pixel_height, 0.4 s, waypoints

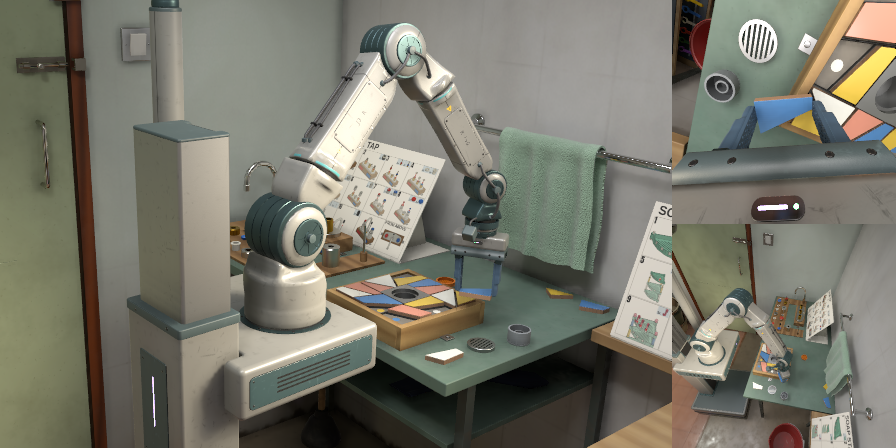R 318 617 1578, 1 100 0, -93 1 36, 66. Base. Camera 717, 1 29 96, 100 -3 0

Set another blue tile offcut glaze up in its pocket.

R424293096500541500497 B500500500
